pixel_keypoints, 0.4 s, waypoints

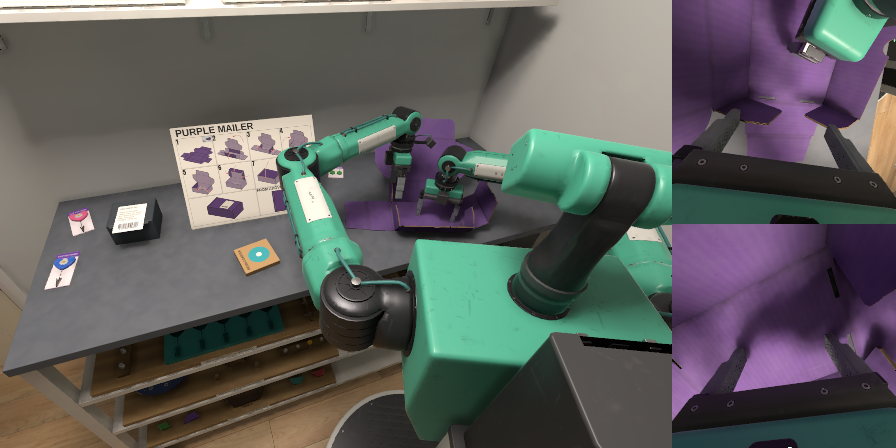R 330 -31 1144, -4 74 67, 97 20 -15, 100. L 192 -120 1105, -4 85 52, 1 52 -85, 108. Base. Camera 747, 4 -74 -67

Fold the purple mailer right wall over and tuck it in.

R605448512577486510615497510 L565402481563469484556444479 B500500500
